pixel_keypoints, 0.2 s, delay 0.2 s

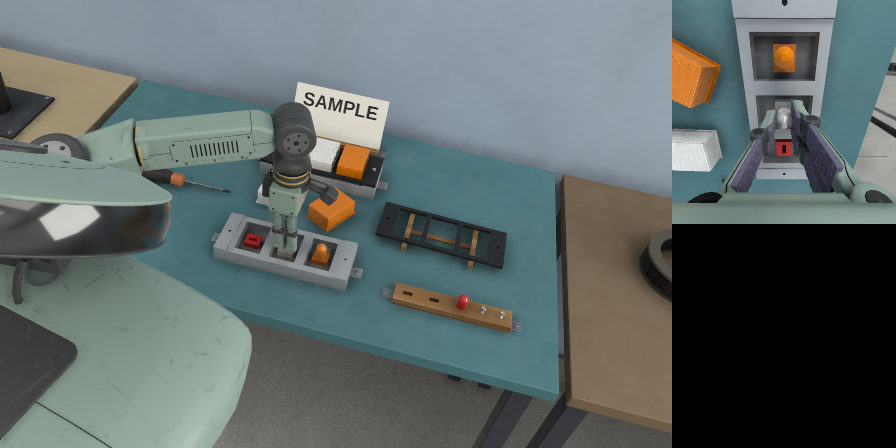R -92 23 1160, -10 71 70, -24 66 -71, 17. Base. Camera 894, 10 -71 -70

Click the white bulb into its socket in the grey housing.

R454452506452516500449526511 B500500500
